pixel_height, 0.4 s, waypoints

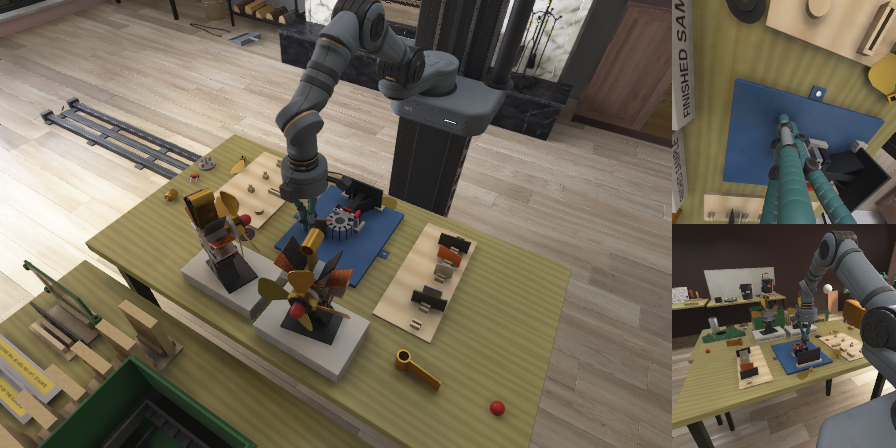R -56 720 667, 3 100 -1, -48 2 88, 4. Base. Camera 745, 1 73 69, 100 -1 0

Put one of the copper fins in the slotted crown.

R309227021500500500496 B500500500
